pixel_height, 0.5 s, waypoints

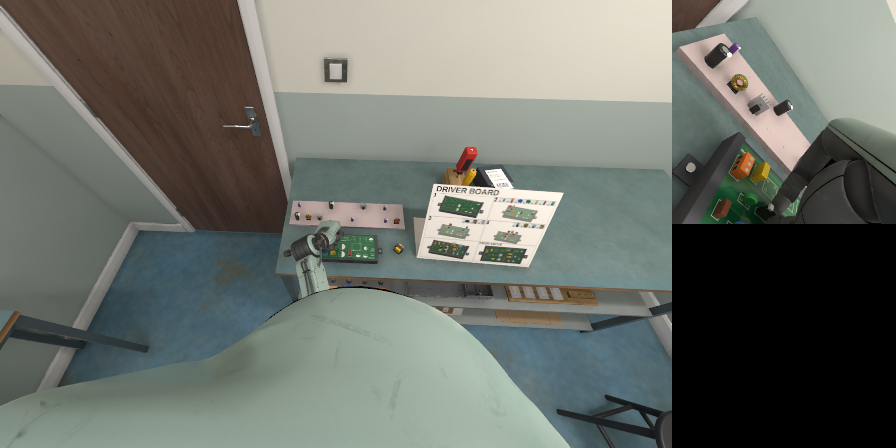R -6 882 476, 34 94 3, 14 -9 99, 0, tips 19 42 148, 22 66 150, 8 54 75, -13 52 67. Base. Camera 936, 0 84 54, 100 0 0

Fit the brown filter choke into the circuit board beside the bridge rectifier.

R333242054500500500502t500499500i499505500m500499508r500497510 B500500500
